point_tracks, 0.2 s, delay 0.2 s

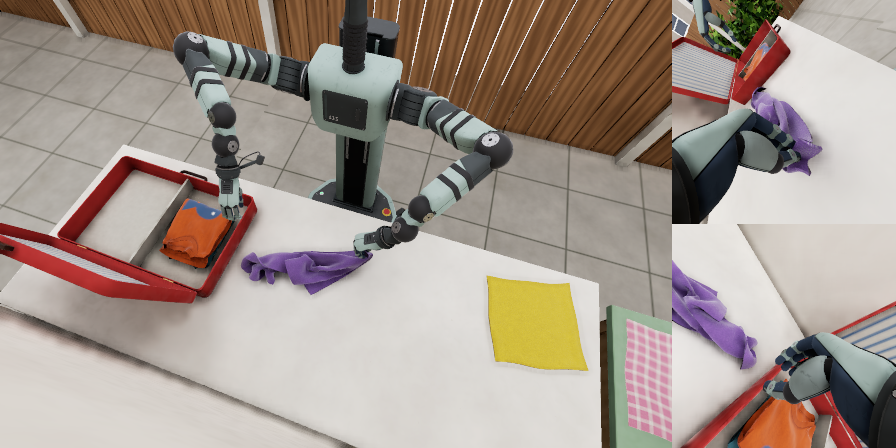R -285 -40 1039, 1 49 87, -8 87 -48, 26, tips 13 20 105, 18 59 105, 4 59 105, -11 59 102. L 85 79 1086, 0 49 87, 99 10 -5, 0, tips 12 -29 105, 18 -41 105, 3 -40 106, -11 -38 103. Base. Camera 1082, 0 -48 -87
0: (227.0, 185.8, 0.934)
1: (240.1, 202.8, 1.050)
2: (236.8, 216.1, 1.028)
3: (0.013, 0.020, 0.105)
4: (0.018, 0.059, 0.105)
5: (0.004, 0.059, 0.105)
6: (-0.011, 0.059, 0.102)
10: (365.7, 230.3, 0.981)
11: (365.9, 248.8, 1.086)
12: (359.4, 248.2, 1.087)
13: (0.012, -0.029, 0.105)
14: (0.018, -0.041, 0.105)
15: (0.003, -0.040, 0.106)
16: (-0.011, -0.038, 0.103)
base: (0.000, 0.000, 0.000)

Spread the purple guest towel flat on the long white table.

0: (242.0, 191.5, 0.924)
1: (253.4, 208.1, 1.040)
2: (250.7, 221.5, 1.018)
4: (0.018, 0.058, 0.106)
5: (0.004, 0.058, 0.105)
10: (392.4, 244.2, 0.971)
11: (390.2, 261.5, 1.075)
12: (383.6, 260.9, 1.076)
13: (0.016, -0.058, 0.090)
14: (0.015, -0.024, 0.097)
15: (0.004, -0.030, 0.100)
